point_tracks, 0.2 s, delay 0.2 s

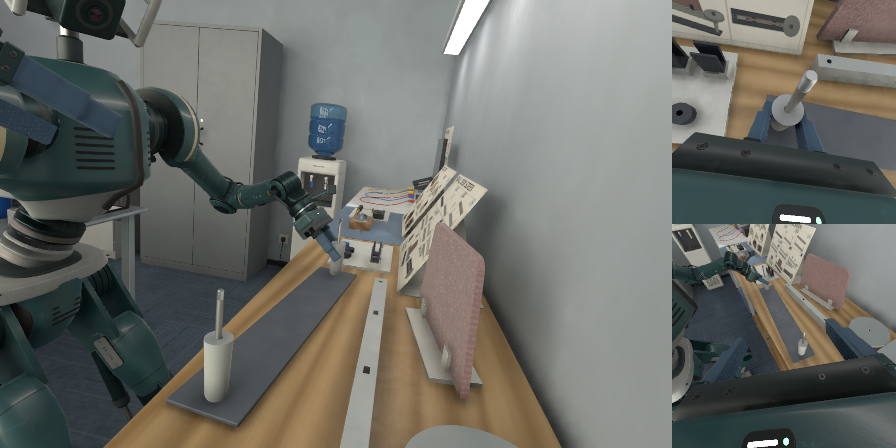R -238 -88 340, 49 33 81, 84 6 -54, 110. L 4 72 934, 61 79 -5, -31 18 -93, 32. Base. Camera 337, 11 -97 -22
0: (-133.2, 22.9, 0.244)
1: (35.5, 129.0, 0.375)
2: (104.4, 117.9, 0.306)
10: (306.8, 213.6, 0.940)
11: (333.4, 255.3, 0.910)
12: (339.9, 249.9, 0.959)
base: (0.000, 0.000, 0.000)

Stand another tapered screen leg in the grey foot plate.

0: (-132.0, 23.2, 0.244)
1: (36.2, 129.1, 0.376)
2: (105.2, 118.2, 0.306)
10: (307.5, 214.3, 0.939)
11: (334.3, 255.9, 0.913)
12: (340.0, 251.0, 0.956)
